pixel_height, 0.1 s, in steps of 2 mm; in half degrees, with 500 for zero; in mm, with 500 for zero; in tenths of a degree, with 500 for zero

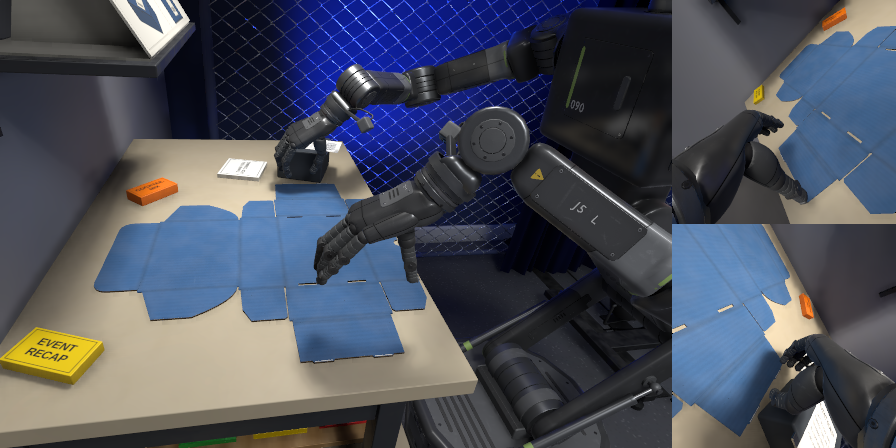R -50 387 898, -10 97 24, -93 0 -37, 44, tips 16 20 124, 21 78 125, 4 80 125, -12 81 122, -27 83 109. L 68 329 450, -4 100 0, 100 4 -3, 96, tips 15 12 123, 21 -106 124, 4 -106 125, -13 -107 122, -28 -104 102. Base. Camera 1234, 4 50 86, 100 -8 0

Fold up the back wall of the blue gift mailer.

R301172419500500500501t499494501i500502501m500500501r500500500l500500500 L368269452 B500500500
